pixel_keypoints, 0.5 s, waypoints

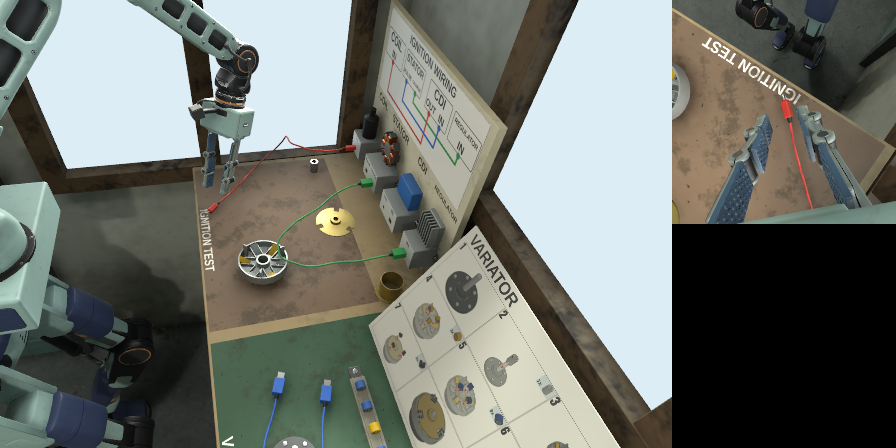R -273 -97 1055, -26 87 43, -88 -39 26, 34. Base. Camera 796, 9 -69 -72

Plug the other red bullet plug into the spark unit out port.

R386391528389469527370457525 B500500500
